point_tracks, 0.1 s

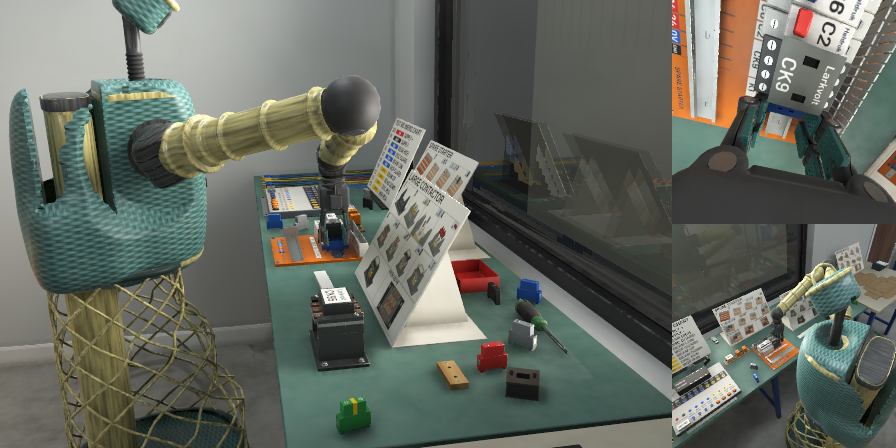R -2 36 1767, 4 96 28, 99 -7 12, 43. Base. Camera 565, -3 -96 -27
0: (332.6, 194.1, 1.733)
1: (322.9, 236.8, 1.763)
2: (345.3, 235.1, 1.771)
base: (0.000, 0.000, 0.000)

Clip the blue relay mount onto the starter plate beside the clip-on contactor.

0: (332.3, 193.2, 1.733)
1: (324.7, 235.7, 1.763)
2: (343.1, 234.3, 1.770)
base: (0.000, 0.000, -0.001)
